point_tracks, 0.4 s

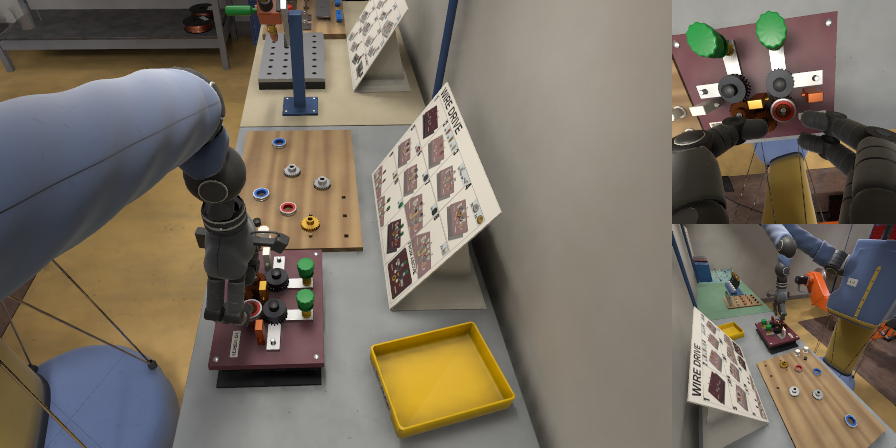R -155 122 750, -1 70 71, -15 70 -70, 37, tips 0 -31 158, 15 29 160, -15 29 160. Base. Camera 730, 1 -71 -71
0: (231.5, 248.1, 0.665)
1: (247.2, 282.1, 0.770)
2: (237.3, 309.8, 0.730)
3: (0.000, -0.031, 0.158)
4: (0.015, 0.029, 0.160)
5: (-0.015, 0.029, 0.160)
base: (0.000, 0.000, 0.000)

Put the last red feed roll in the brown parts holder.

0: (232.6, 253.5, 0.676)
1: (247.9, 286.2, 0.781)
2: (238.2, 313.9, 0.741)
